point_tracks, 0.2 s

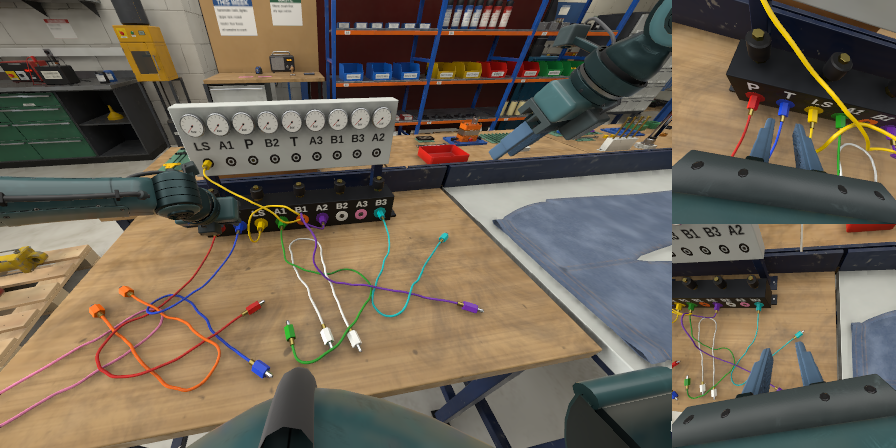R 305 -133 401, -20 35 92, 92 -25 30, 32. L -270 -5 557, -9 19 98, 99 -10 11, 26. Base. Camera 451, 0 -77 -63
0: (588.8, 88.4, 0.291)
1: (495.4, 151.0, 0.393)
2: (515.6, 146.5, 0.408)
10: (203.0, 208.7, 0.440)
11: (236.2, 219.9, 0.560)
12: (216.8, 221.8, 0.554)
base: (0.000, 0.000, 0.000)

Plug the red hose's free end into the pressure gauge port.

0: (589.0, 88.1, 0.290)
1: (495.4, 150.8, 0.392)
2: (515.7, 146.3, 0.408)
10: (193.3, 202.3, 0.405)
11: (231.6, 215.8, 0.524)
12: (210.9, 217.6, 0.520)
